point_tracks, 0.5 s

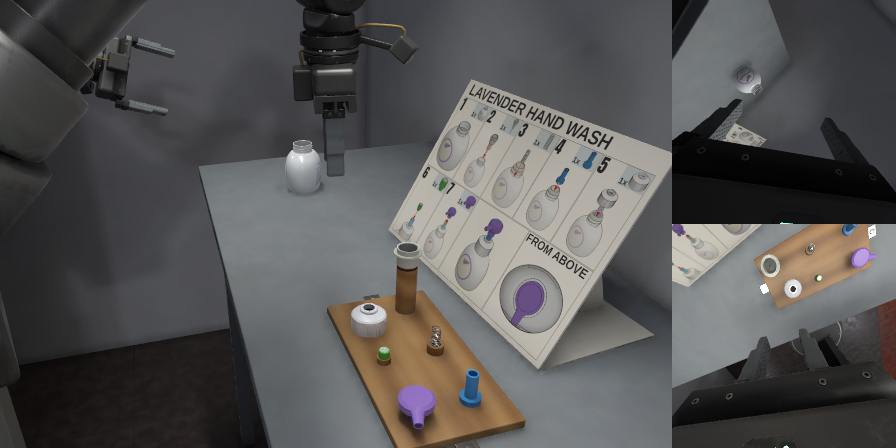R -3 -81 746, 2 89 45, 7 45 -89, 42. L -339 -280 1193, 86 14 49, 7 -99 15, 110. Base. Camera 500, -1 -90 -44
0: (330.4, 58.9, 0.692)
1: (331.2, 149.0, 0.774)
2: (334.8, 166.6, 0.719)
10: (99.5, 64.6, 1.135)
11: (167.3, 49.9, 1.203)
12: (159.5, 112.4, 1.184)
base: (0.000, 0.000, 0.000)

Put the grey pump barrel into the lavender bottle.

0: (406.4, 129.7, 0.746)
1: (406.0, 207.6, 0.827)
2: (400.4, 227.6, 0.773)
10: (151.4, 118.7, 1.208)
11: (213.9, 95.1, 1.192)
12: (210.9, 140.8, 1.294)
